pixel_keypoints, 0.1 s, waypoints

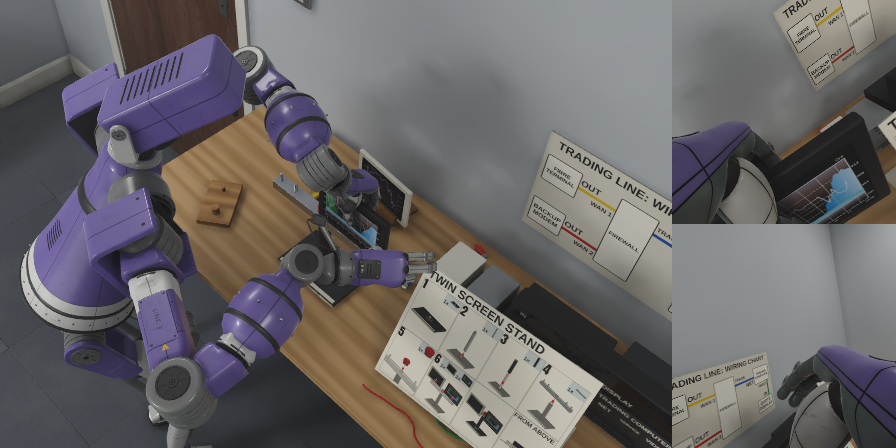R 141 63 1390, 60 -3 80, 80 11 -59, 58, tips 15 11 124, 24 83 126, 6 84 125, -10 40 66. L 49 -21 1573, -4 65 76, -73 51 -47, 36, tips 15 -22 124, 21 -73 125, 4 -73 125, -13 -73 122. Base. Camera 2320, 3 -64 -77

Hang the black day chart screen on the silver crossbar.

R539555500557545500592553500t500500500i500500500m500500500r500500499 L528454534517518534530503530t500476493i500514497m500506499r500505499 B500500500
